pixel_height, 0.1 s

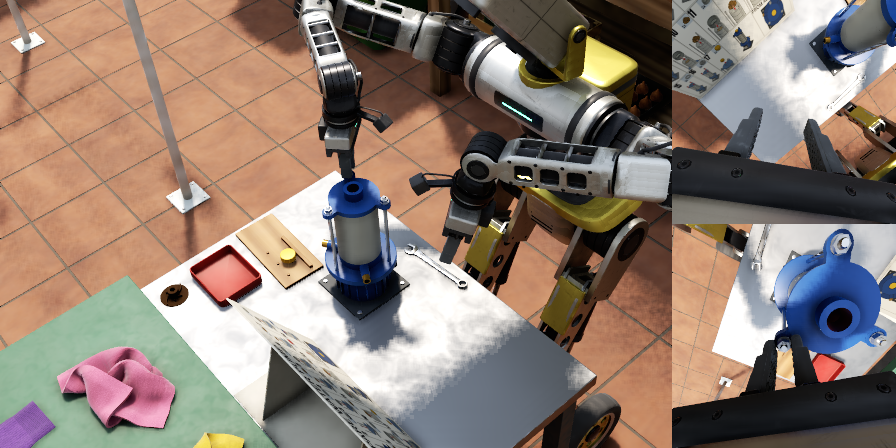R -89 1157 1277, 0 100 0, -20 0 -98, 18. L 85 1102 1009, -25 97 7, 26 0 96, 50. Base. Camera 1438, -7 71 70, 100 10 0

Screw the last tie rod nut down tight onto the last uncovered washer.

R347166281500447500500 L449242337 B500500500
